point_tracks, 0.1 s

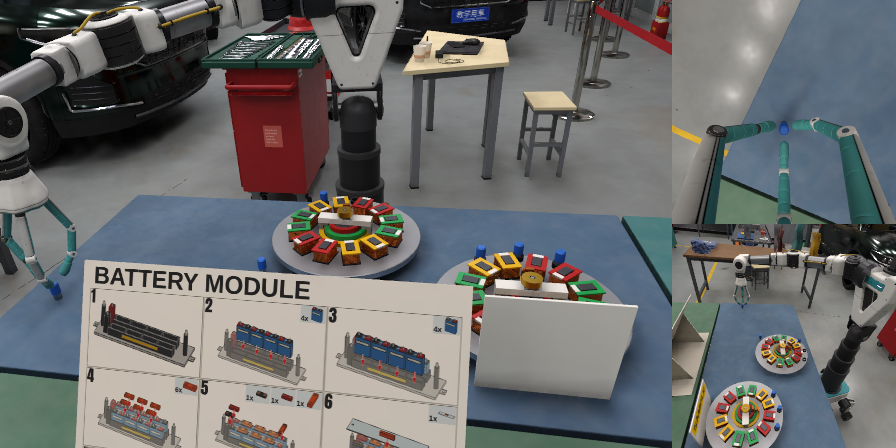R -517 93 939, 4 87 50, 98 7 -19, 30, tips 0 -21 200, 19 10 200, -19 11 199. Base. Camera 573, -4 -87 -49
0: (27.3, 216.8, 0.879)
1: (37.6, 273.4, 0.944)
2: (61.6, 275.7, 0.934)
3: (0.000, -0.021, 0.200)
4: (0.019, 0.010, 0.200)
5: (-0.019, 0.011, 0.199)
base: (0.000, 0.000, 0.000)

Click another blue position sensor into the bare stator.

0: (31.0, 227.1, 0.887)
1: (41.1, 282.5, 0.952)
2: (64.1, 285.3, 0.941)
3: (0.000, -0.020, 0.199)
4: (0.017, 0.010, 0.200)
5: (-0.018, 0.010, 0.199)
